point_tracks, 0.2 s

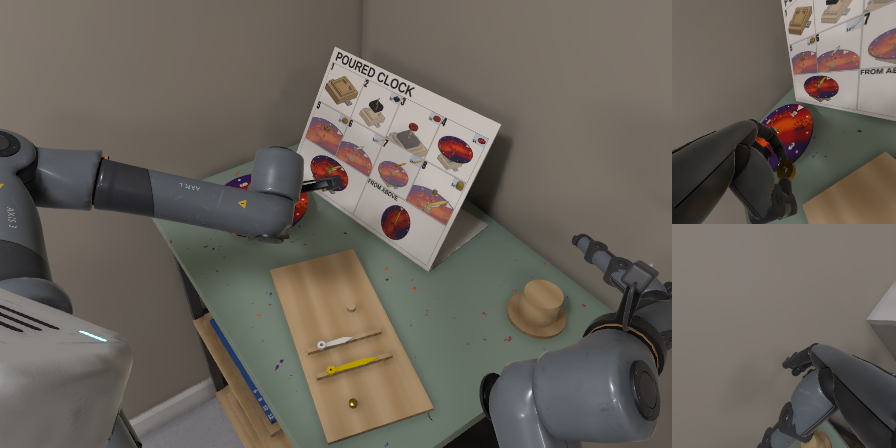R 324 34 591, 6 -55 83, 98 20 7, 96, tips 17 -13 122, 29 106 123, 6 107 125, -18 107 121. L -103 3 1002, 1 74 67, 35 62 -70, 11, tips 17 -27 108, 25 -63 109, 6 -45 65, -13 -42 58. Camera 783, -1 -73 -68
0: (689.5, 334.6, 0.491)
1: (584.9, 243.5, 0.587)
2: (686.2, 265.0, 0.595)
3: (0.017, -0.013, 0.122)
4: (0.029, 0.106, 0.123)
5: (0.006, 0.107, 0.125)
6: (-0.018, 0.107, 0.121)
10: (272.5, 171.9, 0.922)
11: (280.7, 230.1, 0.992)
12: (276.0, 219.6, 1.013)
13: (0.017, -0.027, 0.108)
14: (0.025, -0.063, 0.109)
15: (0.006, -0.045, 0.065)
16: (-0.013, -0.042, 0.058)

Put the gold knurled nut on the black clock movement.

0: (689.5, 334.5, 0.491)
1: (584.8, 243.5, 0.587)
2: (686.2, 264.9, 0.595)
10: (266.4, 160.1, 0.946)
11: (274.8, 215.4, 1.021)
12: (269.6, 209.5, 1.033)
13: (0.017, -0.029, 0.107)
14: (0.025, -0.060, 0.107)
